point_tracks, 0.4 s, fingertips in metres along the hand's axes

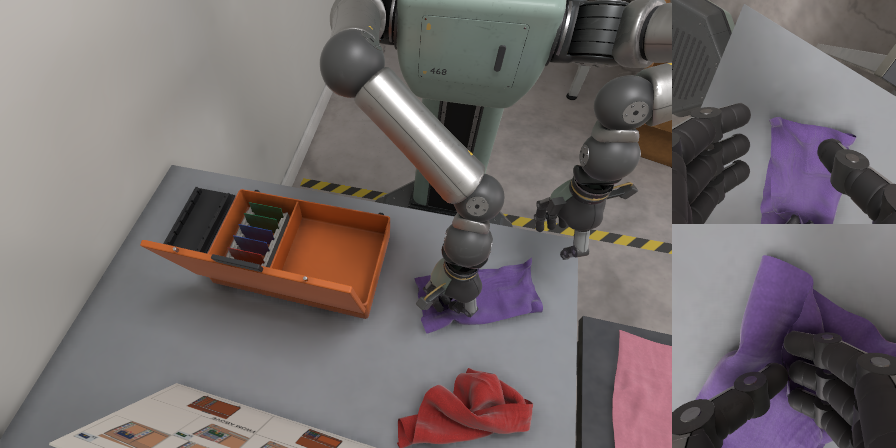R 233 160 925, 9 56 82, -66 -59 47, 0, tips 0 -7 141, 23 9 145, 0 11 146, -23 9 145. L 426 26 872, 9 55 83, 14 82 -55, 48, tips 0 33 145, 23 -32 147, 0 -32 147, -23 -32 146. Base. Camera 896, -9 -55 -83
0: (457.6, 274.4, 0.826)
1: (453.9, 305.4, 0.920)
2: (446.2, 298.8, 0.930)
3 thumb: (0.000, -0.007, 0.141)
4 index: (0.023, 0.009, 0.145)
5 middle: (0.000, 0.011, 0.146)
6 ring: (-0.023, 0.009, 0.145)
10: (581.0, 199.3, 0.772)
11: (566.1, 251.6, 0.854)
12: (551.4, 221.9, 0.891)
13 thumb: (0.000, 0.033, 0.145)
14 index: (0.023, -0.032, 0.147)
15 middle: (0.000, -0.032, 0.147)
16 ring: (-0.023, -0.032, 0.146)
base: (0.000, 0.000, 0.000)

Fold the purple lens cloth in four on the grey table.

0: (458.9, 276.1, 0.825)
1: (455.1, 307.0, 0.919)
2: (447.4, 300.4, 0.928)
3 thumb: (0.000, -0.002, 0.140)
4 index: (0.023, 0.007, 0.145)
5 middle: (0.000, 0.006, 0.144)
6 ring: (-0.023, 0.006, 0.145)
10: (580.9, 199.3, 0.773)
11: (566.1, 251.6, 0.854)
12: (551.3, 221.9, 0.891)
13 thumb: (0.000, 0.034, 0.145)
